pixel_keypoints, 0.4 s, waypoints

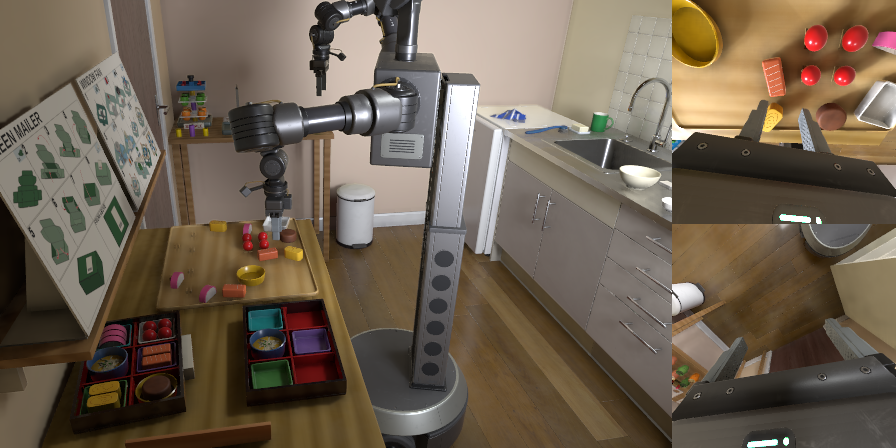R -59 -533 2039, -2 90 43, -11 43 -90, 110. L -172 22 1491, -2 90 43, 1 -43 90, 44. Base. Camera 753, 2 -90 -43

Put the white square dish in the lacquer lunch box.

R485252500487295500482304500 L437431593440478588436489592
